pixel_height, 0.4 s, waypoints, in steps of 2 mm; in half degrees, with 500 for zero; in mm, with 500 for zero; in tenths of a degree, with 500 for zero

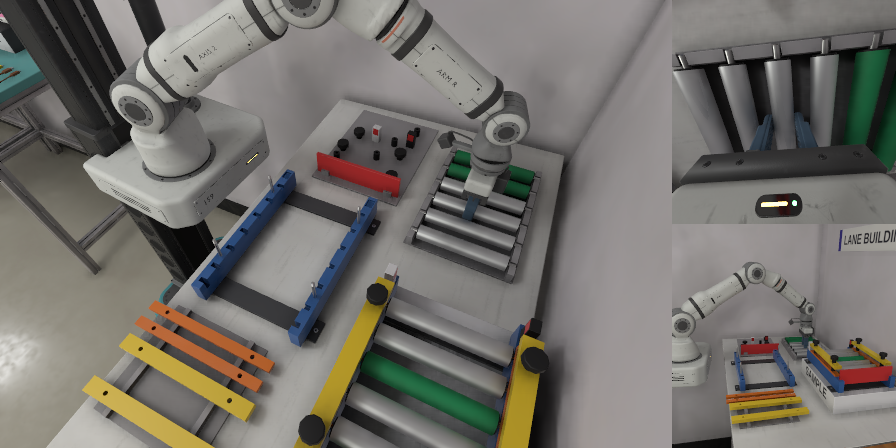R 269 611 533, 0 100 0, 47 0 88, 30. Base. Camera 1501, -2 78 63, 100 3 0

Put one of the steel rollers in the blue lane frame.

R472201455500500500471 B500500500
